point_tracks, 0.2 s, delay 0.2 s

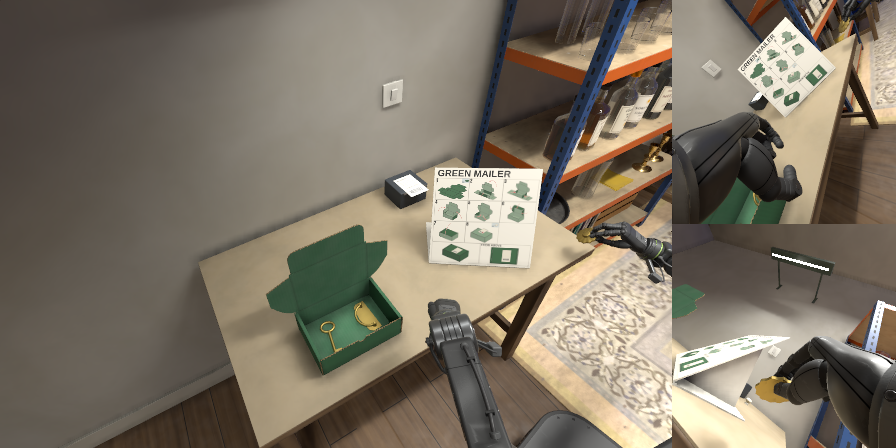R 757 37 1045, -75 1 66, -41 -79 -45, 1, tips 10 34 104, 18 46 106, 6 50 104, -9 35 47, -18 35 43. L 248 230 800, 10 63 77, -19 77 -61, 15, tips 14 -20 90, 14 -59 92, 5 -36 62, -9 -34 55, -18 -33 50. Base. Camera 1672, -8 -73 -68
0: (648.6, 236.3, 0.966)
1: (594.3, 238.6, 1.050)
2: (593.7, 233.0, 1.041)
3: (0.010, 0.034, 0.104)
4: (0.018, 0.046, 0.106)
5: (0.006, 0.050, 0.104)
6: (-0.009, 0.035, 0.047)
7: (-0.018, 0.035, 0.043)
10: (454.0, 300.9, 0.708)
11: (445.8, 333.5, 0.789)
12: (445.8, 318.6, 0.811)
13: (0.014, -0.020, 0.090)
14: (0.014, -0.059, 0.092)
15: (0.005, -0.036, 0.062)
16: (-0.009, -0.034, 0.055)
17: (-0.018, -0.033, 0.050)
base: (0.000, 0.000, 0.000)

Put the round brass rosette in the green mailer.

0: (636.3, 226.0, 0.933)
1: (583.5, 236.6, 1.020)
2: (581.2, 231.6, 1.012)
3: (0.018, 0.054, 0.095)
4: (0.016, 0.031, 0.100)
5: (0.005, 0.044, 0.101)
7: (-0.018, 0.034, 0.043)
10: (454.0, 301.0, 0.708)
11: (445.8, 333.6, 0.789)
12: (445.8, 318.7, 0.811)
13: (0.014, -0.019, 0.090)
17: (-0.018, -0.032, 0.050)
